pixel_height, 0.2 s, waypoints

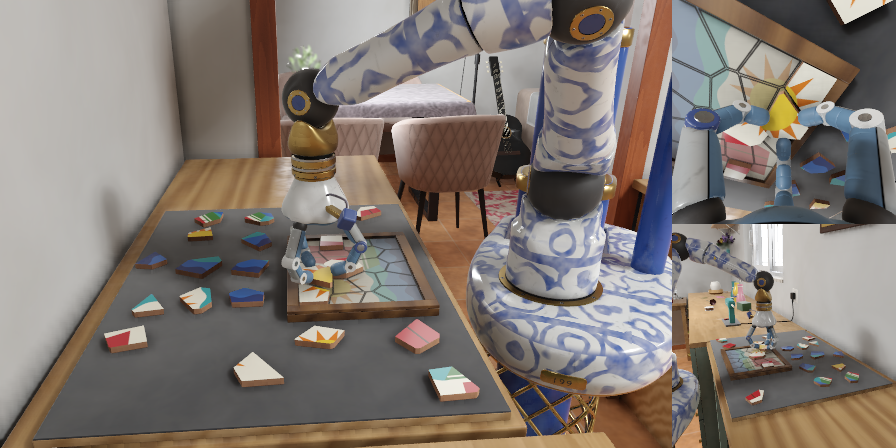R -28 366 720, 2 100 0, -100 2 2, 36, tips 0 -26 133, 22 13 132, -23 13 132. Base. Camera 407, 0 37 93, 100 0 0

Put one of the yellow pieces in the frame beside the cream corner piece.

R317278033500500500486t500505497i494496497m508497496 B500500500
